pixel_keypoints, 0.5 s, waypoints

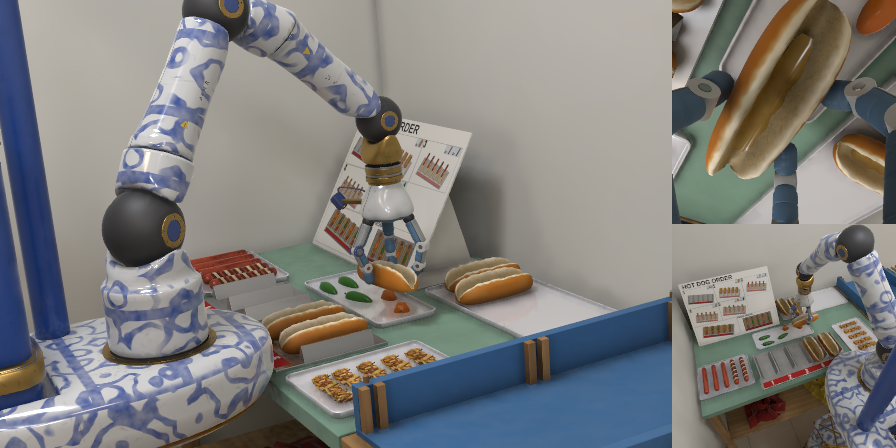R 93 75 1818, 10 97 23, 86 -20 47, 59, tips 0 -44 147, 29 18 146, -29 18 146. Base. Camera 609, -9 -97 -24

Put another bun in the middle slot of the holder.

R500464508499577503514561513t500505499i498497499m502497499 B500500500
